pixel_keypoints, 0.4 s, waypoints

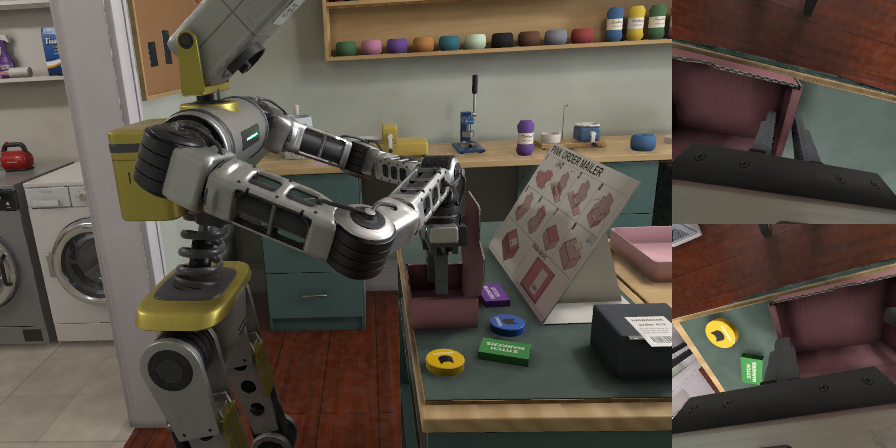R 193 114 1030, 5 98 18, 6 -19 98, 0. L 204 104 1198, 6 95 30, 6 -30 95, 24. Base. Camera 1375, -5 -95 -30

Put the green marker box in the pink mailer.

R603508505 L595460489594536490596548489
